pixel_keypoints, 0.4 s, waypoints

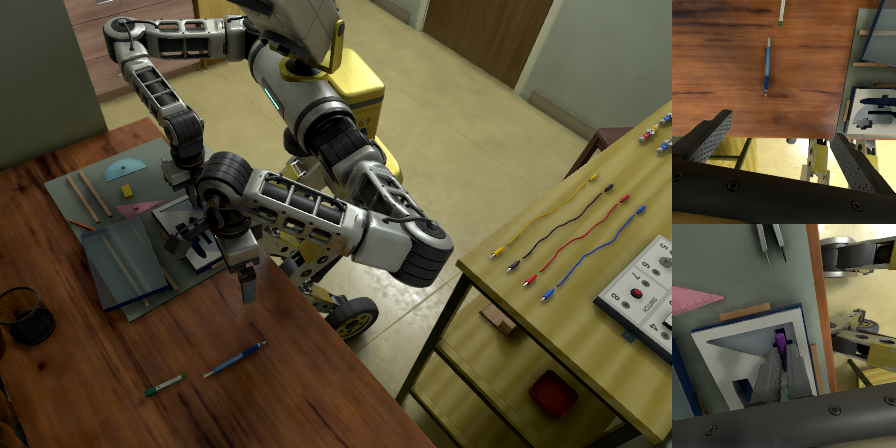R -326 -61 1132, -9 63 77, 77 -45 46, 8. L -167 74 803, -9 63 77, -46 -71 53, 110. Base. Camera 1586, 9 -63 -77

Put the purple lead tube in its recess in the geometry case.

R354408505357466506365460503 B500500500
